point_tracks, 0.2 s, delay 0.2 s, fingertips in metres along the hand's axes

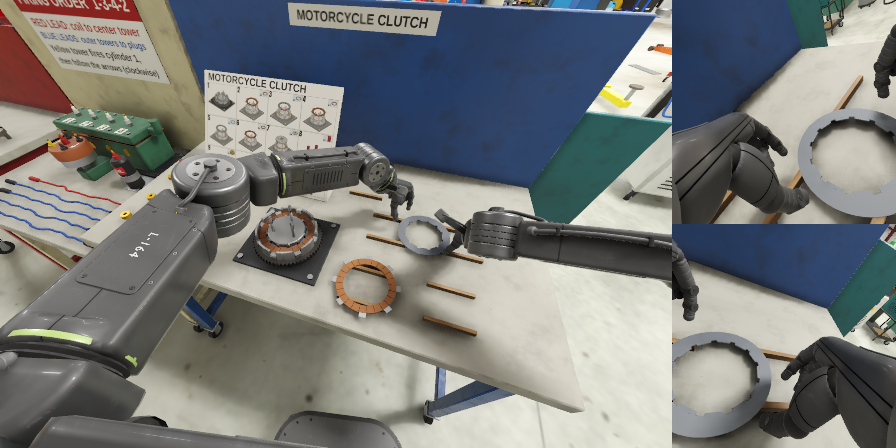R 272 46 586, -18 50 85, 71 -53 47, 27, tips 13 12 104, 12 67 105, 5 37 62, -8 34 55, -18 33 50. L 173 -32 655, 18 78 60, -70 53 -47, 27, tips 13 -12 105, 13 -66 105, 5 -36 62, -8 -34 56, -18 -33 50. Base. Camera 511, 0 -66 -75
0: (488.1, 216.0, 0.485)
1: (446.9, 248.7, 0.575)
2: (456.9, 237.4, 0.597)
3 thumb: (0.013, 0.012, 0.104)
4 index: (0.012, 0.067, 0.105)
5 middle: (0.005, 0.037, 0.062)
6 ring: (-0.008, 0.034, 0.055)
7 little: (-0.018, 0.033, 0.050)
10: (400.1, 169.0, 0.583)
11: (396.0, 215.5, 0.644)
12: (406.5, 206.4, 0.666)
13 thumb: (0.013, -0.012, 0.105)
14 index: (0.013, -0.066, 0.105)
15 middle: (0.005, -0.036, 0.062)
16 ring: (-0.008, -0.034, 0.056)
17 little: (-0.018, -0.033, 0.050)
base: (0.000, 0.000, 0.000)

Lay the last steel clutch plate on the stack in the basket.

0: (487.9, 218.8, 0.480)
1: (446.5, 250.4, 0.573)
2: (458.0, 239.7, 0.593)
5 middle: (0.004, 0.037, 0.062)
7 little: (-0.018, 0.032, 0.050)
10: (401.1, 167.0, 0.588)
11: (395.8, 213.4, 0.649)
12: (407.2, 205.2, 0.669)
16 ring: (-0.008, -0.034, 0.055)
